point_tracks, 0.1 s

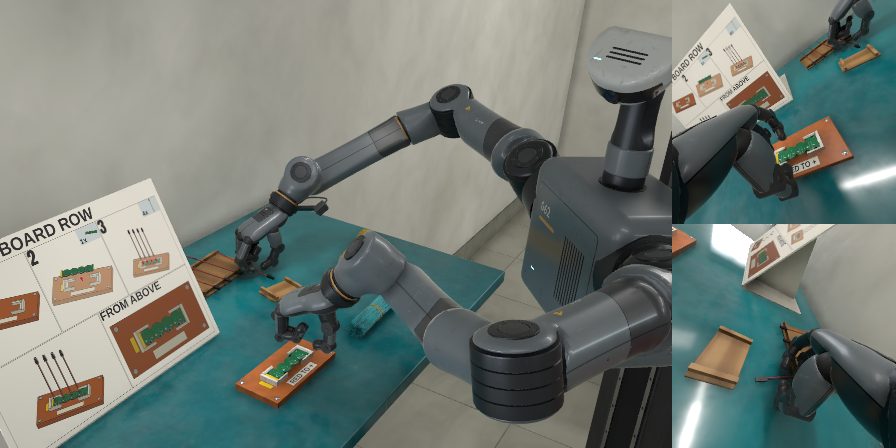R -164 97 1561, -9 93 35, -85 11 -51, 6, tips 17 31 108, 25 62 109, 6 44 75, -13 40 66. L -55 197 1225, -9 90 43, 93 23 -29, 21, tips 17 -20 107, 26 -72 109, 6 -44 74, -13 -40 66. Camera 764, 5 -90 -42
0: (258.8, 215.6, 1.519)
1: (261.5, 268.9, 1.568)
2: (250.2, 270.7, 1.555)
3: (0.017, 0.031, 0.108)
4: (0.025, 0.062, 0.109)
5: (0.006, 0.044, 0.075)
6: (-0.013, 0.040, 0.066)
10: (306.3, 280.3, 1.172)
11: (312.5, 347.6, 1.219)
12: (289.5, 340.6, 1.231)
13: (0.017, -0.020, 0.107)
14: (0.026, -0.072, 0.109)
15: (0.006, -0.044, 0.074)
16: (-0.013, -0.040, 0.066)

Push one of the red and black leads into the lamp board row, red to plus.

0: (258.8, 208.0, 1.512)
1: (261.5, 261.8, 1.561)
2: (250.1, 263.5, 1.548)
10: (306.3, 280.3, 1.172)
11: (312.6, 347.6, 1.219)
12: (289.4, 340.5, 1.231)
13: (0.018, -0.020, 0.108)
16: (-0.013, -0.040, 0.067)
